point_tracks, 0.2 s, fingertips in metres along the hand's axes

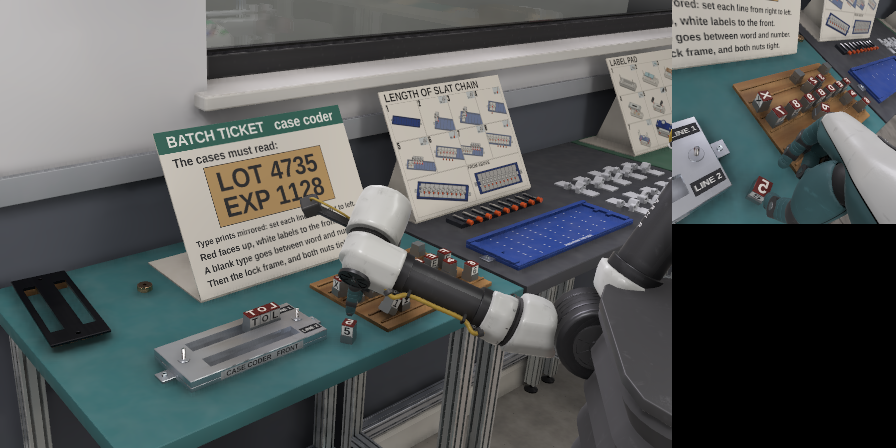R 30 120 1187, -23 87 43, 30 -35 89, 16, tips 15 25 124, 15 69 126, 7 43 74, -10 40 66, -22 40 59. Base. Camera 637, 5 -92 -38
0: (373.9, 233.1, 1.135)
1: (351.0, 304.8, 1.171)
2: (357.3, 294.6, 1.203)
3 thumb: (0.015, 0.025, 0.124)
4 index: (0.015, 0.069, 0.126)
5 middle: (0.007, 0.043, 0.074)
6 ring: (-0.010, 0.040, 0.066)
7 little: (-0.022, 0.040, 0.059)
base: (0.000, 0.000, 0.000)

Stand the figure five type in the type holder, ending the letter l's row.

0: (373.6, 242.5, 1.140)
1: (349.9, 312.9, 1.177)
2: (356.9, 302.7, 1.208)
7 little: (-0.021, 0.040, 0.059)
